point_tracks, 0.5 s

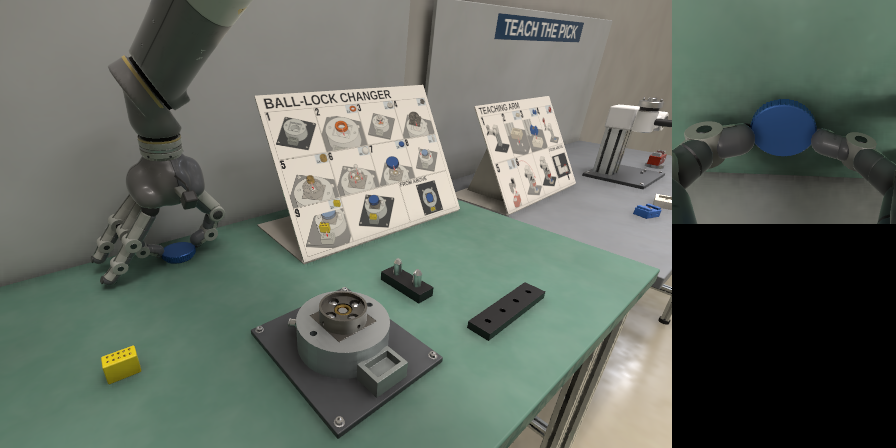R -281 42 655, -9 85 52, -79 26 -56, 45, tips 0 -36 160, 30 112 167, 0 33 162, -30 115 165. Base. Camera 337, 1 -91 -43
0: (166.5, 185.4, 0.593)
1: (194.6, 241.4, 0.673)
2: (156.9, 252.1, 0.637)
3: (0.000, -0.036, 0.160)
4: (0.030, 0.112, 0.167)
5: (0.000, 0.033, 0.162)
6: (-0.030, 0.115, 0.165)
base: (0.000, 0.000, 0.000)

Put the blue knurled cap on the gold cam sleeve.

0: (164.3, 167.2, 0.577)
1: (189.3, 227.7, 0.653)
2: (159.3, 235.7, 0.625)
3: (0.000, -0.033, 0.158)
4: (0.030, 0.119, 0.162)
5: (0.000, 0.028, 0.160)
6: (-0.030, 0.114, 0.165)
